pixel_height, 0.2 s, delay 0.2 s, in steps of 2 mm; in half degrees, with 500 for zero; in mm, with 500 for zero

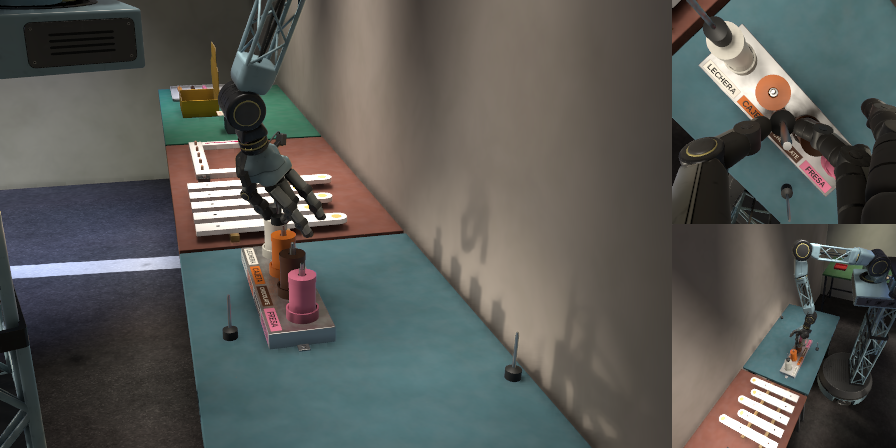R -128 593 1537, 20 94 28, 85 -3 -53, 23, tips 0 -26 175, 30 95 176, 0 20 178, -30 99 175. Camera 1576, 0 37 93, 100 -1 0

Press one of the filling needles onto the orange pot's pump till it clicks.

R280212484500500500485t500525490i500500500m500462481r500500500
